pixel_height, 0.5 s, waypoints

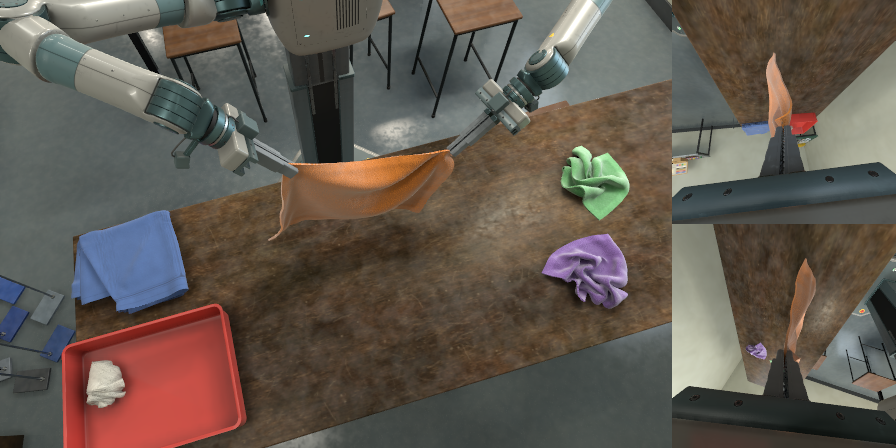R -123 754 455, 59 80 2, -30 19 94, 3. L 254 904 592, -70 58 -41, 49 -3 -87, 2. Base. Camera 1238, -4 91 40, 100 4 0

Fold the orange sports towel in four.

R282173440512499480497 L456142347515513472498 B500500500
